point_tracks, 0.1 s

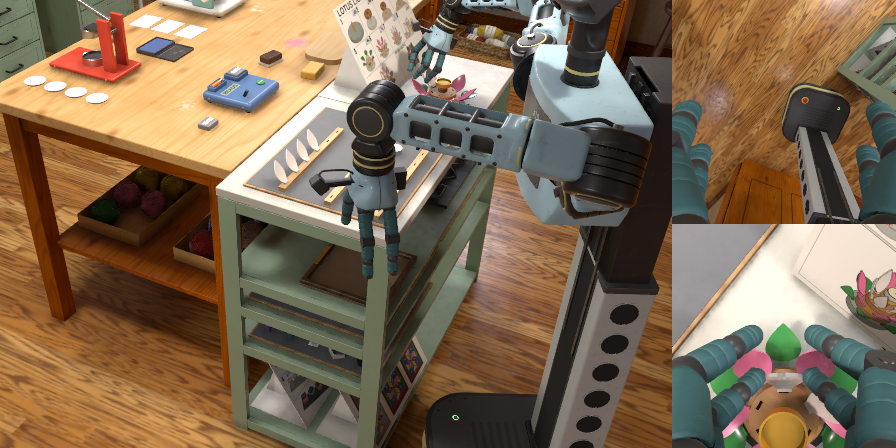R 229 -415 2184, -44 79 44, -24 -57 78, 28, tips 19 -22 131, 19 22 131, -19 22 131, -19 -22 131. L 49 26 1205, -3 81 59, -23 -58 78, 112, tips 19 66 131, 19 -66 131, -19 -66 131, -19 66 131. Base. Camera 1918, 3 -81 -59
0: (440.2, 32.3, 2.132)
1: (421.5, 75.2, 2.165)
2: (415.7, 67.7, 2.203)
3: (0.019, -0.022, 0.131)
4: (0.019, 0.022, 0.131)
5: (-0.019, 0.022, 0.131)
6: (-0.019, -0.022, 0.131)
10: (371.9, 172.9, 1.134)
11: (356.5, 215.0, 1.257)
12: (379.6, 267.1, 1.154)
13: (0.019, 0.066, 0.131)
14: (0.019, -0.066, 0.131)
15: (-0.019, -0.066, 0.131)
16: (-0.019, 0.066, 0.131)
base: (0.000, 0.000, 0.000)

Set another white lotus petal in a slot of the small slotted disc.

0: (443.6, 33.1, 2.136)
1: (424.8, 75.9, 2.169)
2: (419.1, 68.4, 2.207)
4: (0.019, 0.022, 0.132)
5: (-0.019, 0.019, 0.130)
6: (-0.019, -0.019, 0.130)
10: (372.1, 172.8, 1.134)
11: (356.5, 215.0, 1.257)
12: (379.7, 267.1, 1.154)
